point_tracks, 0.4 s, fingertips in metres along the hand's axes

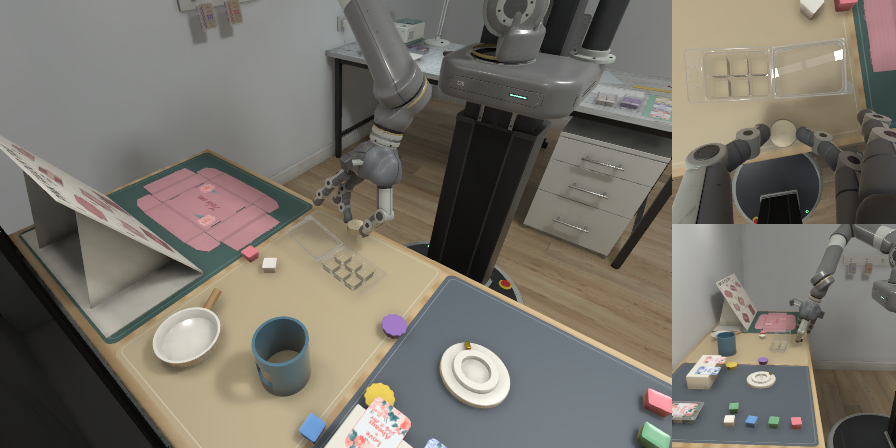R 45 -8 780, -27 85 46, -62 -52 59, 33, tips 0 -30 175, 30 101 174, 0 26 177, -30 101 174. Base. Camera 535, 0 -78 -63
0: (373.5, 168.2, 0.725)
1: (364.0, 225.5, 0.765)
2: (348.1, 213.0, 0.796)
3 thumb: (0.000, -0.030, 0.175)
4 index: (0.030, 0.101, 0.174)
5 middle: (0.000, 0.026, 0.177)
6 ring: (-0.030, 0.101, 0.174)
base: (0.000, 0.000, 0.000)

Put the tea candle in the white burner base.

0: (400.5, 165.5, 0.660)
1: (388.4, 227.1, 0.702)
2: (373.2, 218.2, 0.722)
3 thumb: (0.000, -0.024, 0.174)
4 index: (0.030, 0.094, 0.177)
5 middle: (0.000, 0.016, 0.174)
6 ring: (-0.030, 0.094, 0.177)
